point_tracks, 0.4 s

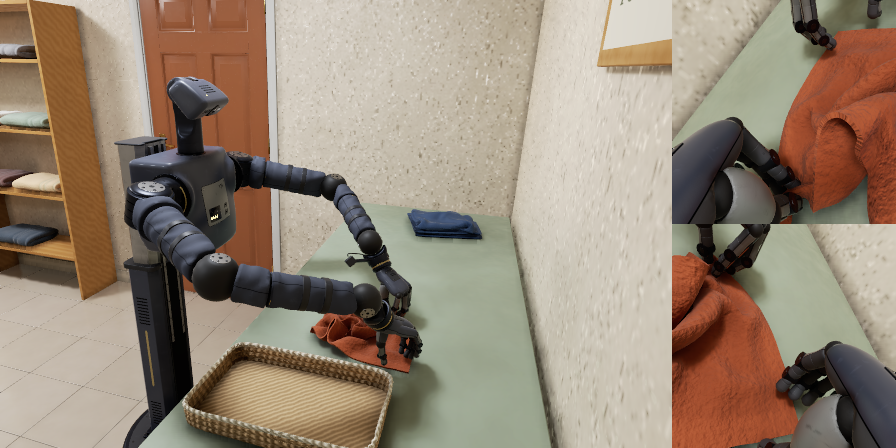R 141 319 1106, 2 94 35, 81 -22 54, 46, tips 15 16 124, 21 78 125, 4 78 126, -12 78 121, -28 80 109. L 163 264 1308, 2 96 29, -69 -20 70, 0, tips 15 -36 125, 21 -50 126, 5 -51 125, -12 -47 122, -28 -49 109. Base. Camera 691, 2 -94 -33
0: (394.3, 311.2, 1.064)
1: (382.6, 359.2, 1.088)
2: (402.9, 349.0, 1.124)
3: (0.015, 0.016, 0.124)
4: (0.021, 0.078, 0.125)
5: (0.004, 0.078, 0.126)
6: (-0.012, 0.078, 0.121)
7: (-0.028, 0.080, 0.109)
10: (392.7, 276.3, 1.274)
11: (389.2, 313.7, 1.315)
12: (394.6, 316.1, 1.301)
13: (0.015, -0.036, 0.125)
14: (0.021, -0.050, 0.126)
15: (0.005, -0.051, 0.125)
16: (-0.012, -0.047, 0.122)
17: (-0.028, -0.049, 0.109)
base: (0.000, 0.000, 0.000)

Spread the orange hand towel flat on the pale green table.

0: (394.2, 317.6, 1.069)
1: (382.6, 365.3, 1.093)
2: (402.7, 354.9, 1.129)
4: (0.021, 0.078, 0.126)
6: (-0.012, 0.078, 0.122)
10: (392.6, 277.2, 1.275)
11: (389.0, 314.5, 1.317)
12: (394.3, 316.9, 1.303)
13: (0.019, -0.071, 0.109)
14: (0.019, -0.031, 0.116)
15: (0.005, -0.042, 0.120)
